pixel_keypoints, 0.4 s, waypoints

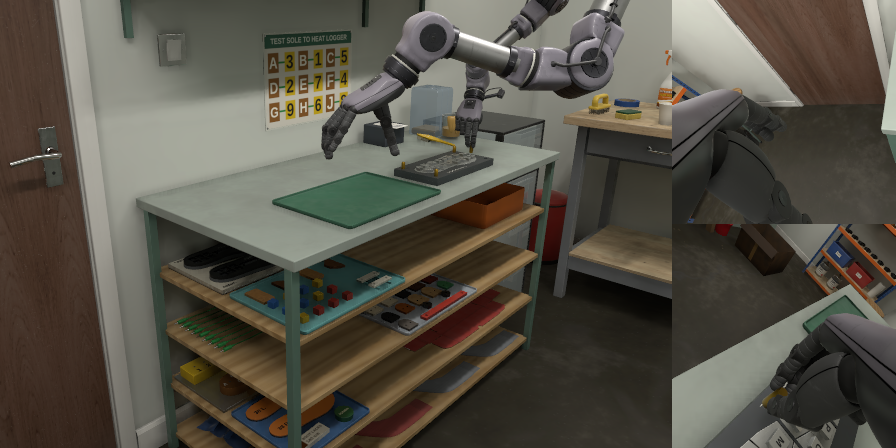R 437 -261 1962, -1 94 33, -37 30 -88, 4, tips 15 38 125, 21 58 126, 5 55 126, -12 41 59, -27 39 53. L 46 -132 1086, -1 94 35, 100 -1 5, 96, tips 15 12 123, 26 -105 124, 5 -106 125, -16 -106 122, -40 -102 103. Base. Camera 1389, 1 -94 -35

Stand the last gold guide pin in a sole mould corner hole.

R651317543649371539647372544t501506497i500496499m500497499r500500501l500500500 L526285500557388500492388500t500500500 B500500500
